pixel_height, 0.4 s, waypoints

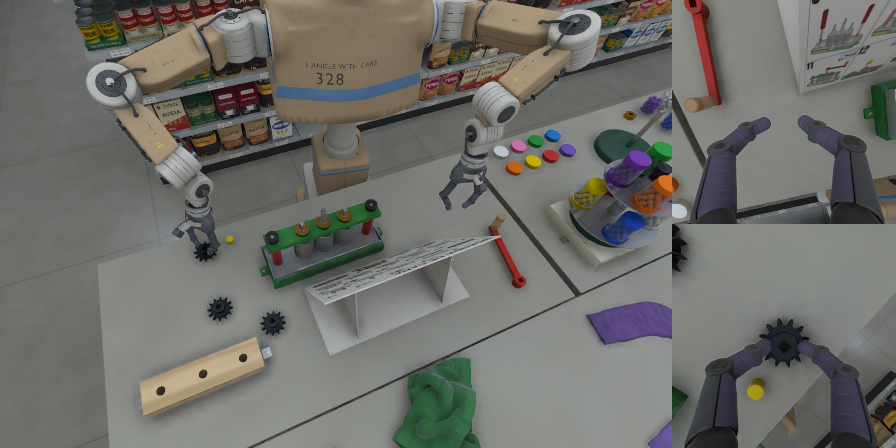R -351 914 502, -13 97 -21, -85 0 52, 30, tips 0 -22 147, 0 24 148. L 367 797 586, 3 98 -19, -99 0 -16, 31, tips 0 24 146, 0 -23 146. Base. Camera 944, 3 84 54, 100 -3 0

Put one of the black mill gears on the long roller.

R203246029500500500481t500511495i500483494 L456204147500500500501t500500500i500500500 B500500500
